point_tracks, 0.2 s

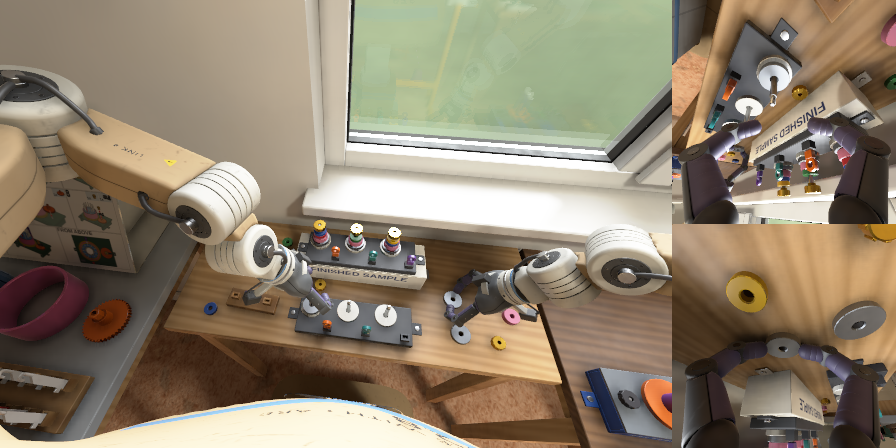R 256 170 603, -34 39 86, -54 66 -51, 32, tips 0 -26 130, 0 23 130. L -36 123 545, 35 39 85, -53 -67 52, 48, tips 0 33 130, 0 -32 131. Base. Camera 584, 0 -61 -79
0: (495.3, 289.8, 0.500)
1: (453.4, 289.9, 0.616)
2: (445.8, 308.8, 0.589)
3: (0.000, -0.026, 0.130)
4: (0.000, 0.023, 0.130)
10: (287.3, 269.8, 0.442)
11: (309.0, 271.0, 0.562)
12: (325.9, 297.7, 0.527)
13: (0.000, 0.033, 0.130)
14: (0.000, -0.032, 0.131)
base: (0.000, 0.000, 0.000)

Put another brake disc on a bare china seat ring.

0: (499.3, 285.2, 0.480)
1: (454.1, 288.9, 0.592)
2: (448.6, 302.8, 0.573)
3: (0.000, -0.005, 0.119)
4: (0.000, -0.006, 0.113)
10: (271.4, 262.5, 0.443)
11: (291.9, 264.1, 0.565)
12: (312.1, 287.1, 0.534)
